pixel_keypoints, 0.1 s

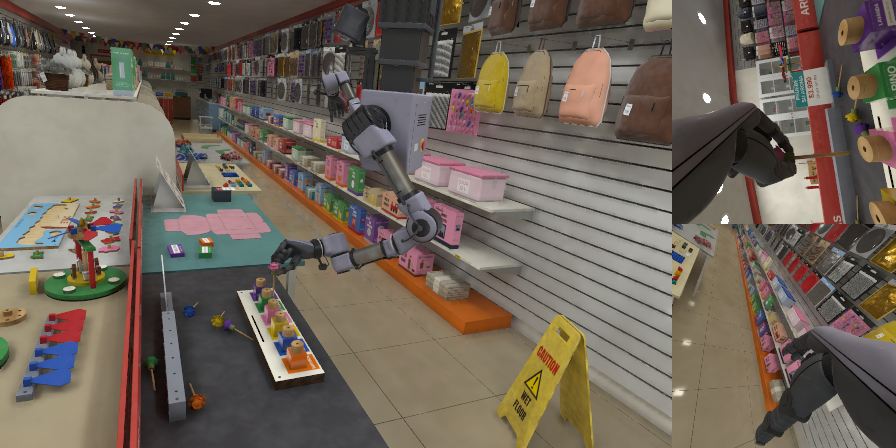R -8 -570 2387, 6 90 43, 25 -43 87, 96, tips 15 -12 123, 26 105 124, 5 106 125, -16 106 122, -40 102 103. L -189 143 1386, -50 57 -65, 86 45 -26, 3, tips 15 -33 125, 21 -58 126, 5 -44 66, -12 -42 59, -27 -39 54. Base. Camera 745, 8 -96 -28

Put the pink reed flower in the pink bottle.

R496306500495344500500336500 L460535501441572502437568501t502493498i499507498m500500500r500500500l500500500 B500500500
